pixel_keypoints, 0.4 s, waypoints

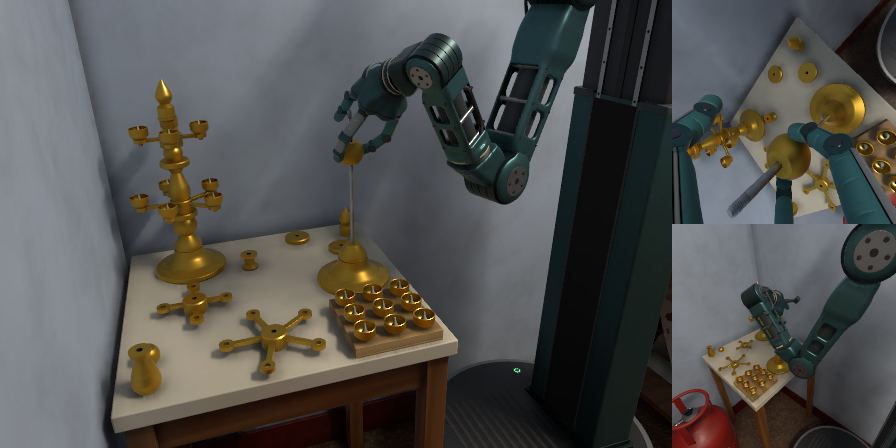R 36 -147 962, -35 62 70, 37 78 -50, 78, tips 0 -78 153, 12 7 155, -44 25 154. Base. Camera 1252, -3 -91 -41

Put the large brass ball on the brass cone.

R545393549511436539528485549t500500500i489494494m516491498 B500500500
